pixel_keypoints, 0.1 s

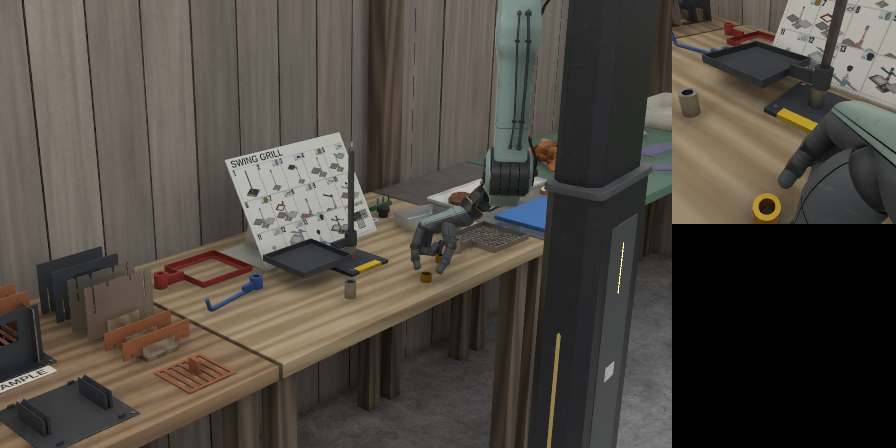R 229 101 2284, -23 97 -9, -88 -16 45, 24, tips 20 25 149, 20 84 150, 8 53 90, -14 48 80. Base. Camera 887, 0 -94 -33

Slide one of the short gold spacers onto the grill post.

R600496499597568500583564499t500504500i501494500m500500500r500500500 B500500500
